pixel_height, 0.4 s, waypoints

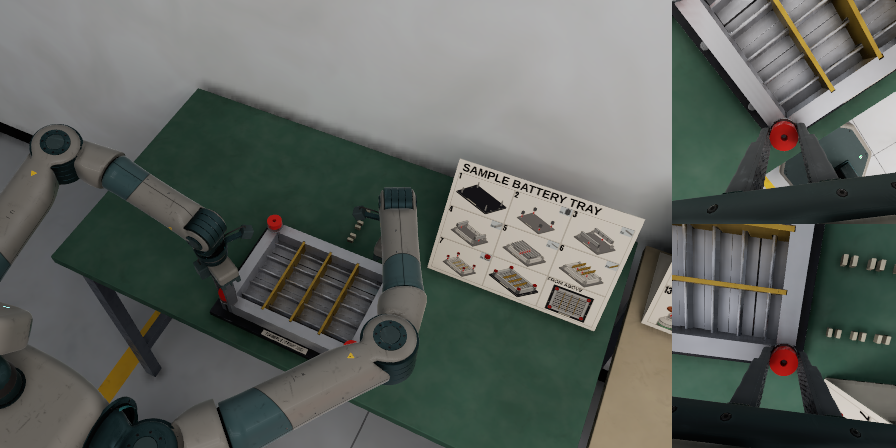R 91 1373 840, 0 100 0, 46 0 89, 37. L -304 1372 783, 1 100 0, 59 -1 -81, 38. Base. Camera 1455, -3 81 58, 100 3 0

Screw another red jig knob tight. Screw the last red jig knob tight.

R392269082501540500490 L226292083501540501490 B500500500
